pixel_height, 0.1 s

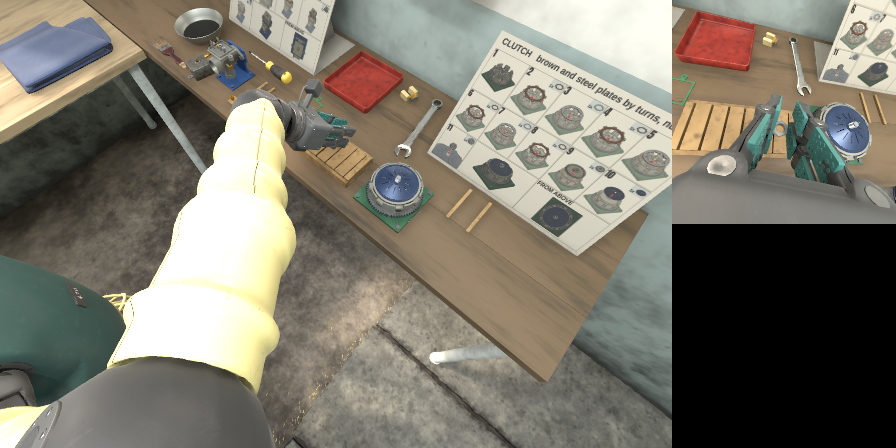R 0 550 482, 59 67 44, 60 0 -80, 18. Base. Camera 691, -2 91 42, 100 2 0

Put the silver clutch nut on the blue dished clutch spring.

R361142140500504500482 B500500500
